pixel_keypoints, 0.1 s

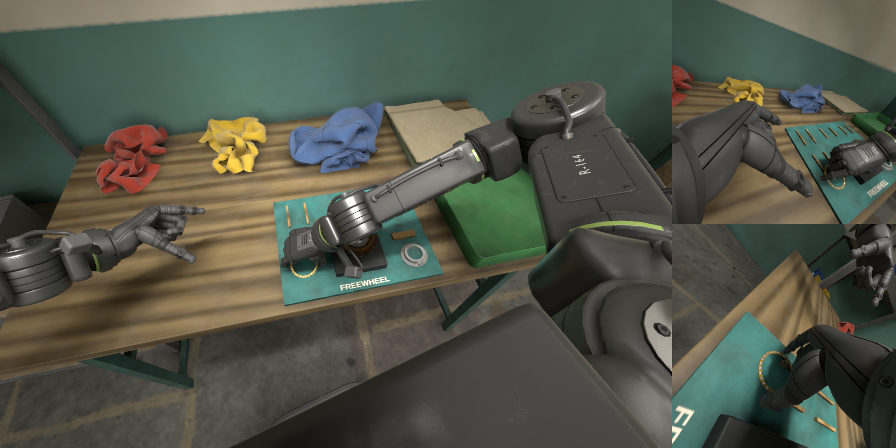R -69 84 610, -3 43 90, -100 6 -6, 45, tips 13 0 105, 13 79 106, 6 37 63, -8 34 55, -18 33 50. L -246 16 500, 84 24 50, 11 81 -57, 61, tips 13 11 103, 13 -89 104, 5 -37 63, -8 -33 56, -18 -33 50. Base. Head -23 54. Camera 567, 0 -58 -81

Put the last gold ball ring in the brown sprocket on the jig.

R462526502480556501453559502t500505500i500497500m500500500r500500500l500500500 L275486500355544497363482503t500500500i500500500m500500500r500500500l500500500 B500500500
